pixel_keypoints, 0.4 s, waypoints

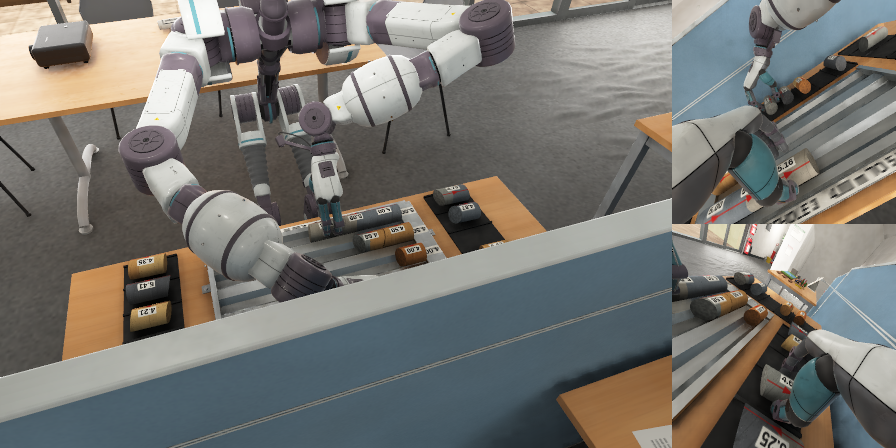R 65 202 978, 11 68 72, 93 -32 16, 41, tips 22 27 153, 30 88 154, 6 89 154. L -25 -8 1163, 3 77 63, -29 -60 75, 51, tips 21 -21 153, 30 -92 155, 6 -93 155. Base. Camera 873, -1 -71 -71

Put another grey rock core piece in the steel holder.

R524553464518611469539602464t502530492i500480495m500488497 L512426462510476463517498467t500498500i500500500m500500500 B500500500
